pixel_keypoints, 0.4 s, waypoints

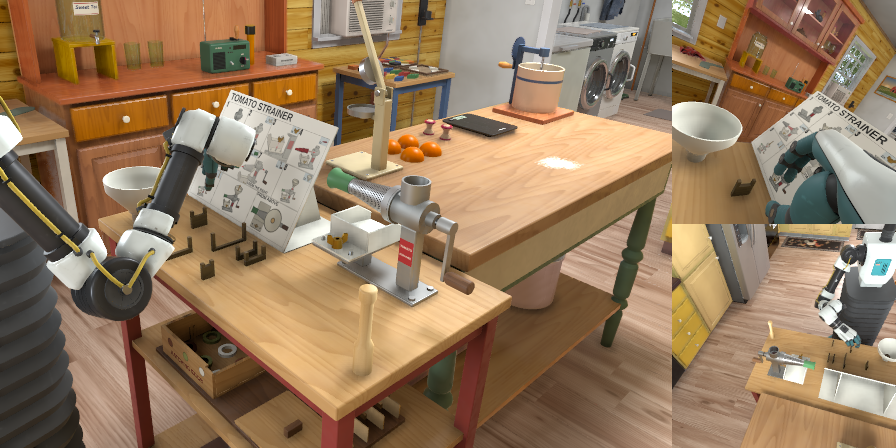R -264 -97 1232, -30 65 70, -9 -75 65, 28, tips 15 25 125, 24 68 126, 6 68 125, -10 41 66, -22 39 59. Base. Camera 620, 4 -90 -43

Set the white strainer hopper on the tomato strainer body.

R365376536352442539345419526t500500500r500500500l500500499 B500500500
